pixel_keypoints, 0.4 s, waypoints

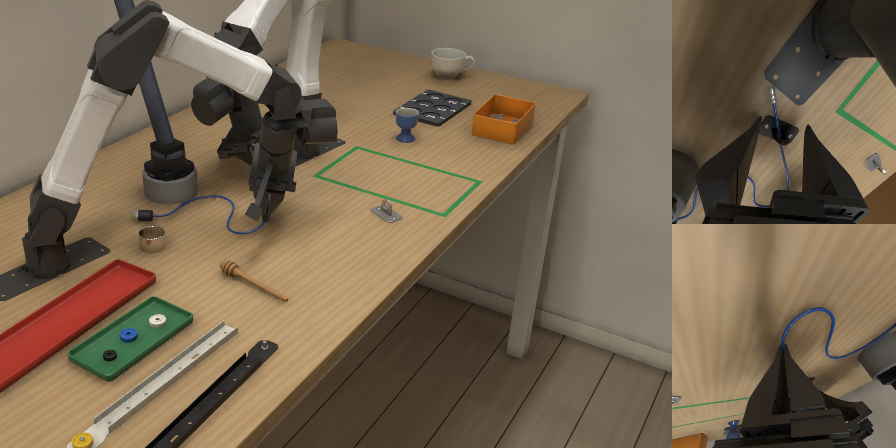R -124 -15 1478, -16 60 78, -98 -16 -8, 2. L -137 -128 1634, 18 83 53, 97 -6 -25, 56. Camera 756, 2 -86 -51

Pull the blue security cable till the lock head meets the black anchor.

R436420500433487500423485500 L415319500
